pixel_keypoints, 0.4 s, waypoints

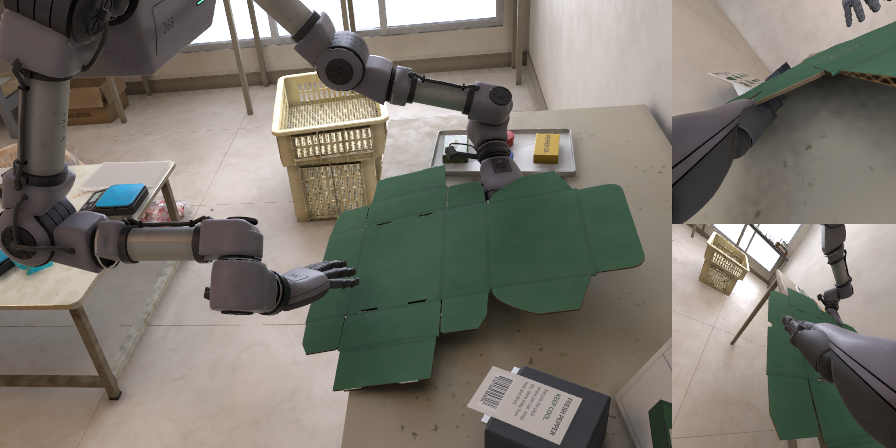R -42 157 1085, 28 73 63, 48 -67 57, 32, tips 56 104 75, 31 146 94, 5 156 98, -20 145 98, -44 119 89. L 313 9 1267, 12 98 18, 4 -19 98, 29, tips 56 -104 74, 30 -143 97, 5 -153 102, -20 -144 98, -44 -120 88. Base. Camera 1512, -13 -83 -54

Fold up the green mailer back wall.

R475544499487626514504596503t501500500i500500500m500497504r500500500l499503496 L654412500657500501662507496t500500500i500500500m500501501r500500500l499498497 B500500500
